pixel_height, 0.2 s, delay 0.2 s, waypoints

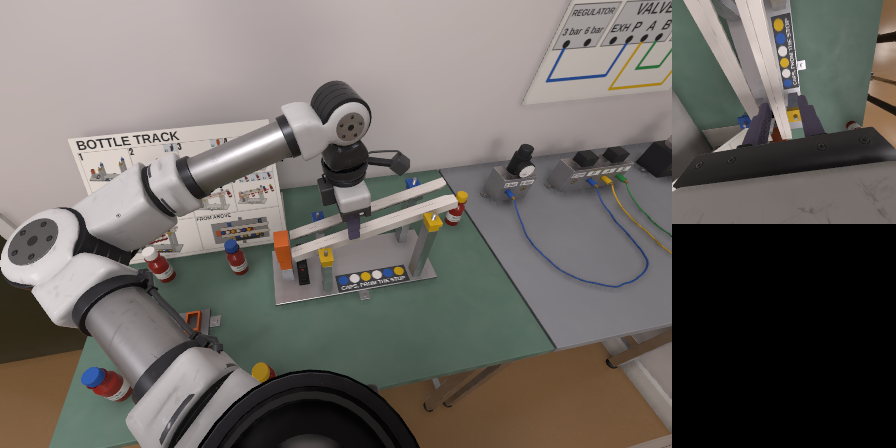R 27 422 372, 10 99 3, 24 0 -97, 38. Base. Camera 625, 0 75 66, 100 0 0

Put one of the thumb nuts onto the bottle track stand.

R317234195499494502503 B500500500
